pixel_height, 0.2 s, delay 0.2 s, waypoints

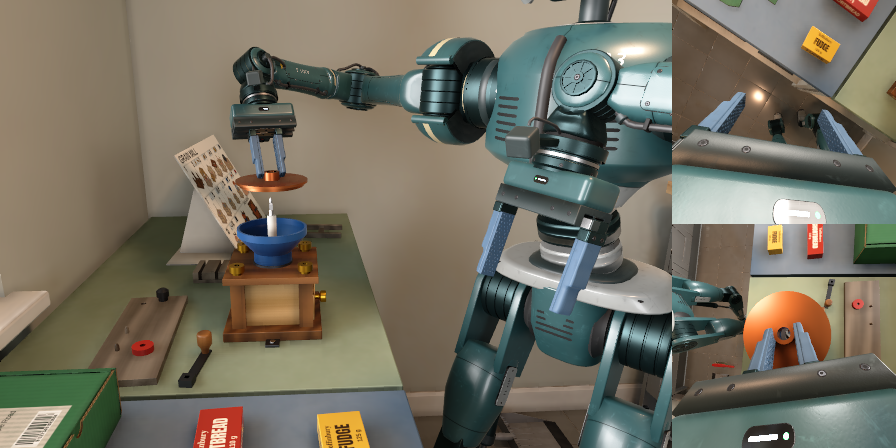R -114 162 903, 19 82 -54, -95 0 -32, 27. L 197 212 513, -29 95 -12, -39 0 92, 102. Base. Camera 444, 0 28 96, 100 0 0

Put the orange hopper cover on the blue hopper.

R269172277500500500490 L522281231500500500500 B500500500
